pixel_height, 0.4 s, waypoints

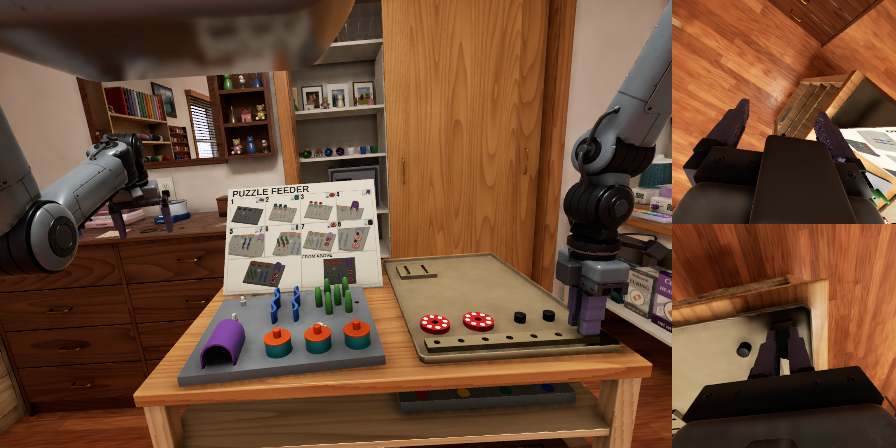R 403 326 505, -1 100 0, -1 0 -100, 17. L -498 167 803, -11 96 28, 93 -1 38, 94. Base. Camera 361, -2 23 97, 100 8 0

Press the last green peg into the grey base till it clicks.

R584318042500500500491 L146229193 B500500500
